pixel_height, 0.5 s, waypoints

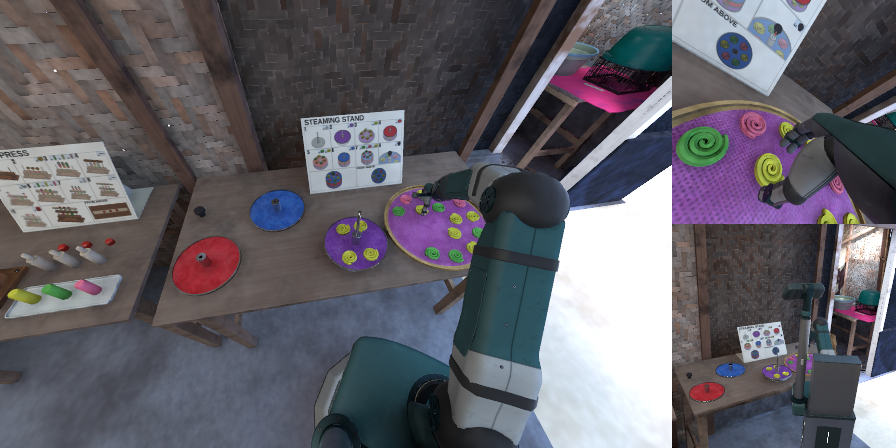R 352 673 605, 0 100 0, 24 0 97, 63, tips 15 8 125, 21 86 125, 4 86 125. Base. Head 24 53. Camera 708, 0 80 60, 100 0 0

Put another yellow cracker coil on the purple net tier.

R421207020500500500499t500501500i500498500m500498500 B500500500
